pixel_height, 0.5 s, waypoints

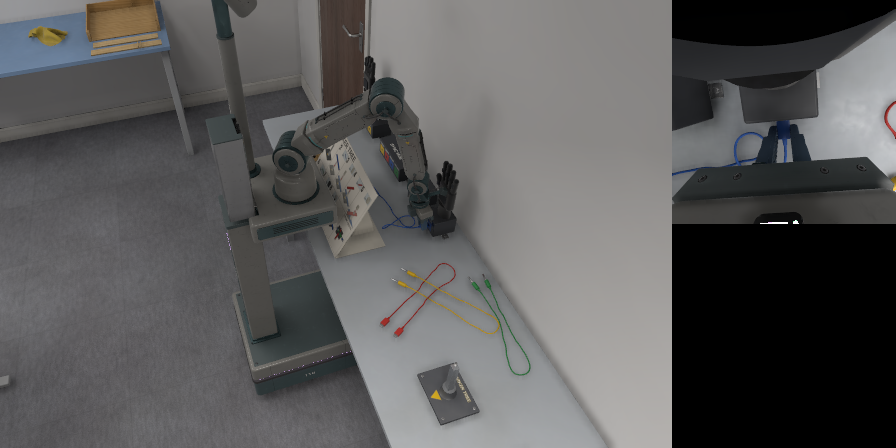R 295 1426 1365, 17 98 6, 30 0 -95, 17. Base. Camera 1465, -1 72 69, 100 2 0

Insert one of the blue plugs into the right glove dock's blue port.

R427222040501500496483 B500500499
